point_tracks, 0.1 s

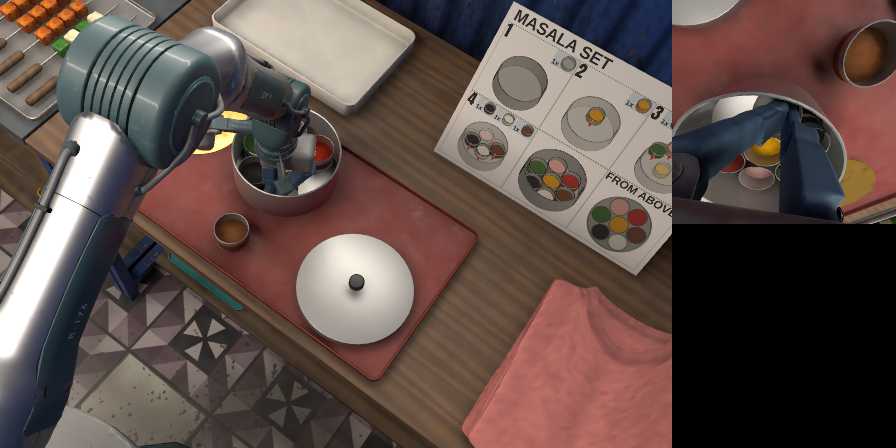R -102 -59 1158, -8 46 89, -99 -12 -2, 0. Base. Camera 1050, 7 -45 -89
0: (275.9, 149.9, 1.052)
1: (281.7, 189.2, 1.158)
2: (270.2, 187.8, 1.158)
base: (0.000, 0.000, 0.000)

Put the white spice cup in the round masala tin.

0: (276.0, 149.0, 1.049)
1: (281.8, 188.5, 1.156)
2: (270.2, 187.1, 1.156)
